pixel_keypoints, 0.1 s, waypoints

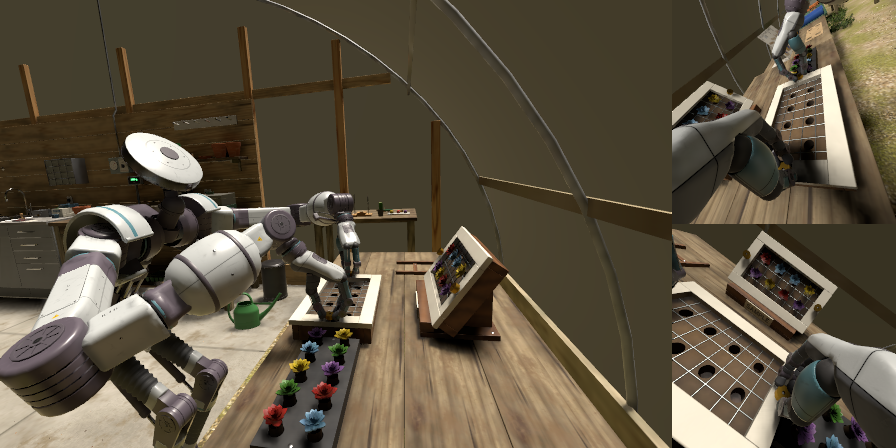R -17 223 810, 6 98 19, 99 -4 -10, 15, tips 17 41 152, 34 75 155, 9 76 154. L 46 162 1120, 7 98 18, -30 -15 94, 11, tips 28 -44 152, 33 -72 154, 8 -77 154. Base. Camera 445, -6 -98 -18

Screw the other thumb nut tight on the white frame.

R489561502489626506495629495t508519495i497489496m499490496 L511517500512565495512567504t492482494i498510496m500511495 B500499500
